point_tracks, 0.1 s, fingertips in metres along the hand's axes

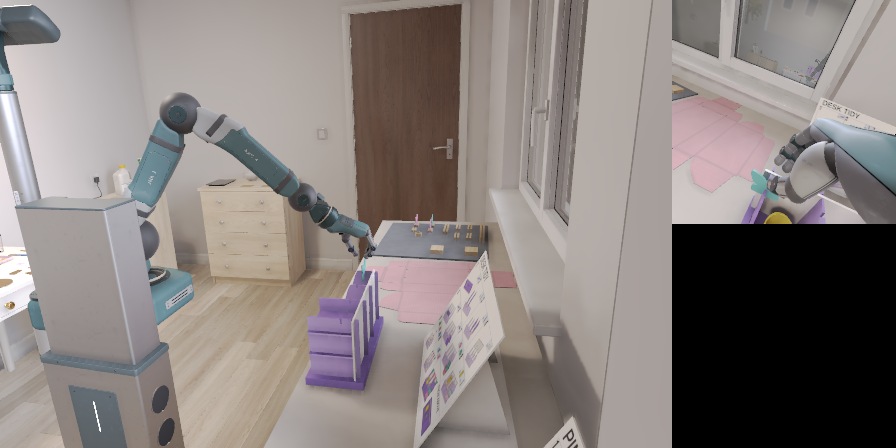R 70 79 1302, 22 78 59, 95 -4 -32, 17, tips 15 31 124, 21 63 125, 4 63 125. Base. Camera 669, -5 -96 -28
0: (351.3, 217.4, 1.232)
1: (353.7, 251.2, 1.308)
2: (366.4, 251.0, 1.297)
3 thumb: (0.015, 0.031, 0.124)
4 index: (0.021, 0.063, 0.125)
5 middle: (0.004, 0.063, 0.125)
base: (0.000, 0.000, 0.000)

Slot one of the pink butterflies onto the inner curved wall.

0: (348.6, 216.6, 1.226)
1: (351.7, 249.7, 1.305)
2: (364.5, 249.6, 1.292)
